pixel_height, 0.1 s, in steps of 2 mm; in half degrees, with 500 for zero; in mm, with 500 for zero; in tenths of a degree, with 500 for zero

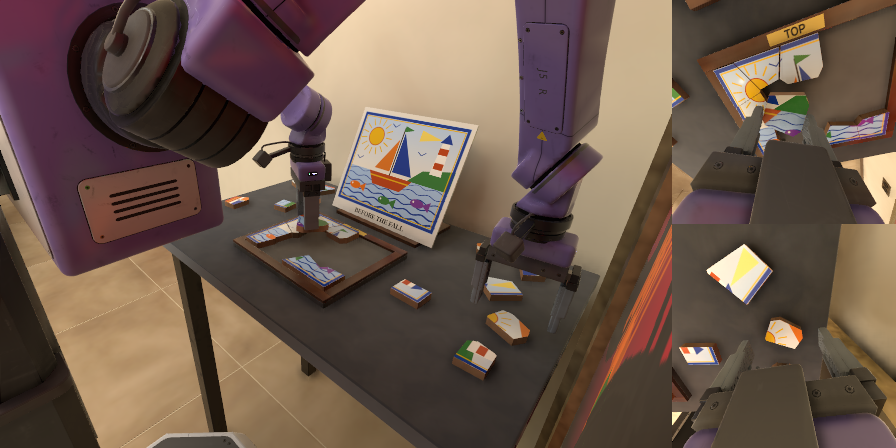R 264 333 420, 0 100 0, 81 0 -59, 94. L -53 316 679, 0 100 1, 29 1 -96, 58. Base. Camera 1179, 1 44 90, 100 -2 0

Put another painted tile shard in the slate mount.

R513305423500500500501 L318232430500460499494 B500500500
